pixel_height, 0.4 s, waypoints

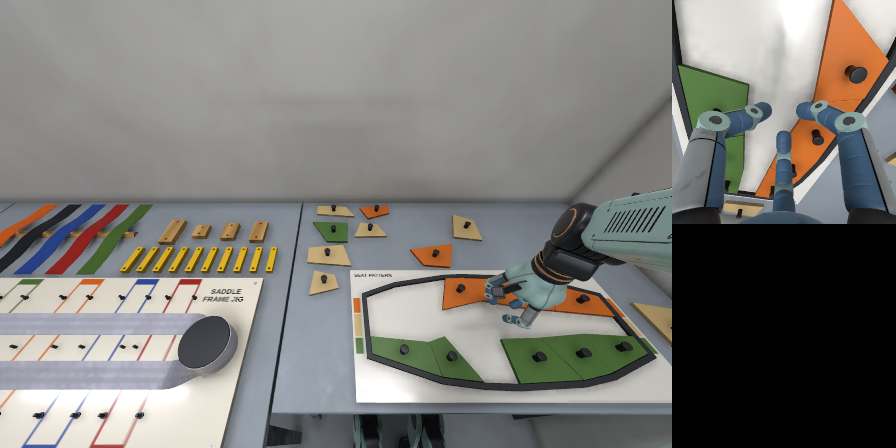R 385 497 218, 2 100 0, 25 0 97, 31, tips 0 -24 147, 20 12 147, -21 12 146. Base. Head 0 46. Camera 562, 0 72 70, 100 0 0

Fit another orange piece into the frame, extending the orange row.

R449253064501476502501i501500499m500500500 B500500500
